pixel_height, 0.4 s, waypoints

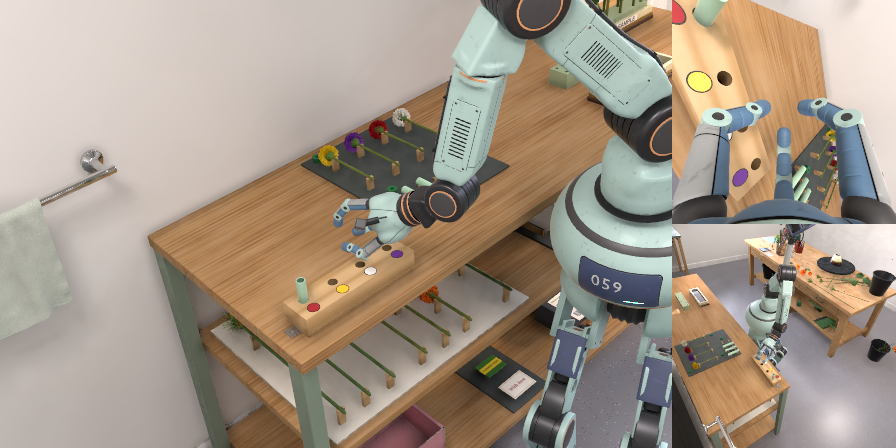R -62 883 1185, -73 55 41, 13 -47 87, 36, tips 0 -26 147, 23 13 147, -22 13 147. Base. Camera 1001, -6 59 81, 100 10 0

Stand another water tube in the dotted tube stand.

R381201102467513459500t500500500i500500500m500500499 B500500500
